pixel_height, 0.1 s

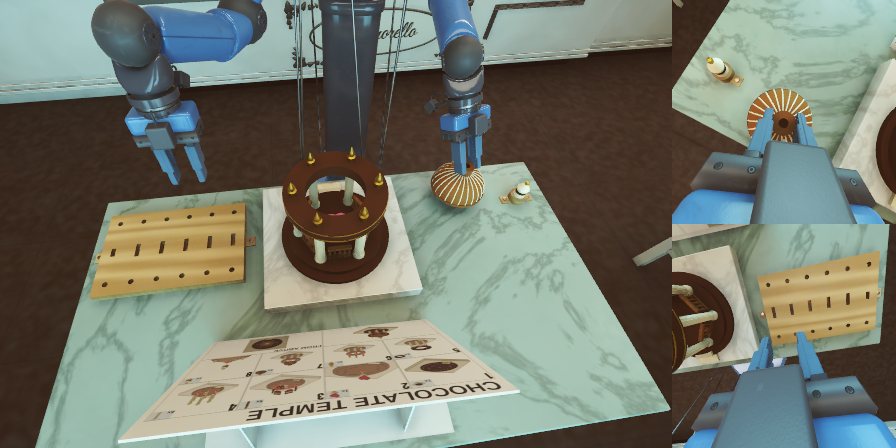R -263 441 383, 3 98 -21, -99 0 -13, 36. L 301 543 500, 24 85 -47, -89 0 -46, 31. Base. Camera 635, 0 85 53, 100 -1 0

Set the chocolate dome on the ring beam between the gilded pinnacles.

R187172193 L470151137500503500493 B500500500
